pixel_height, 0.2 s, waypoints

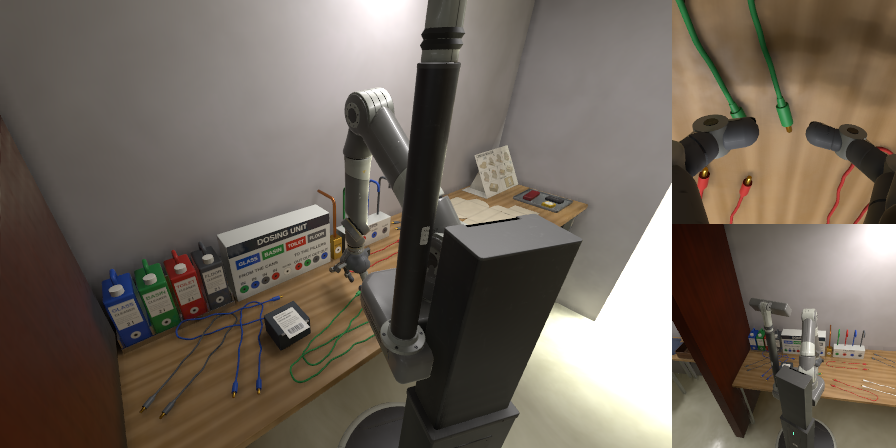R 69 779 919, 3 100 9, -59 -5 81, 39, tips 0 -34 158, 30 122 159, 0 29 160, -30 119 162. Base. Camera 841, -1 48 88, 100 1 0

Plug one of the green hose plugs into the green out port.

R355283065496481497499t500502500i500503497m500500500r500503497 B500500500
